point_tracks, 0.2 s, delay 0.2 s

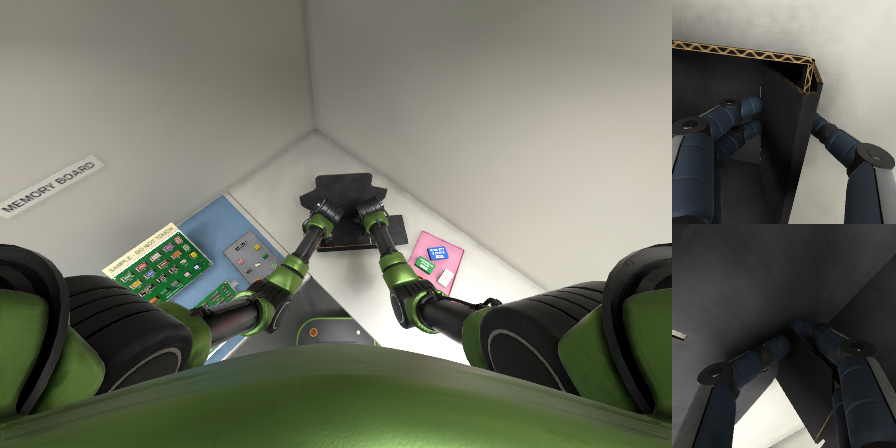R 109 1 1034, -28 4 96, -78 -59 -20, 0, tips 0 -3 141, 12 13 148, -12 10 147. L -66 60 984, 13 39 91, -99 12 8, 35, tips 0 26 145, 12 -26 146, -12 -25 147. Base. Head 0 63. Camera 938, 0 -45 -89
0: (371.4, 222.0, 0.919)
1: (361.4, 224.6, 1.036)
2: (357.9, 221.9, 1.032)
3: (0.000, -0.003, 0.141)
4: (0.012, 0.013, 0.148)
5: (-0.012, 0.010, 0.147)
10: (313.3, 226.4, 0.875)
11: (312.9, 237.9, 0.986)
12: (325.6, 236.4, 0.982)
13: (0.000, 0.026, 0.145)
14: (0.012, -0.026, 0.146)
15: (-0.012, -0.025, 0.147)
base: (0.000, 0.000, 0.000)
head: (-0.001, 1.099)

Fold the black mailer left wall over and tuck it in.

0: (371.2, 223.5, 0.926)
1: (361.3, 226.3, 1.043)
2: (357.8, 223.6, 1.039)
3: (0.000, 0.003, 0.139)
4: (0.012, -0.003, 0.141)
5: (-0.012, -0.003, 0.142)
10: (309.3, 226.2, 0.871)
11: (315.3, 237.1, 0.981)
12: (319.9, 236.5, 0.978)
13: (0.000, 0.002, 0.135)
14: (0.012, -0.005, 0.141)
15: (-0.012, -0.005, 0.141)
head: (0.002, 1.099)
